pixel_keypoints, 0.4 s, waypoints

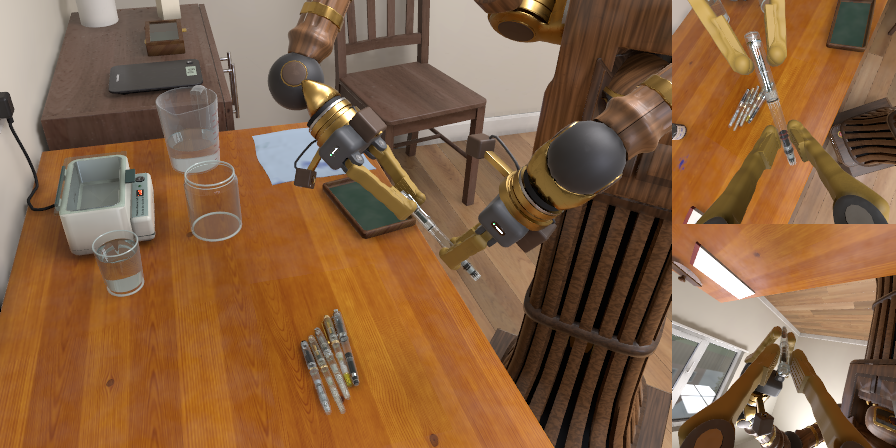R 90 -27 790, 67 74 -6, 49 -38 78, 12. L 151 34 780, -46 47 75, 59 -47 66, 11. Camera 666, 0 -81 -58

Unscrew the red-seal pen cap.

R506363500563477493578458507 L686466499624533495616544504
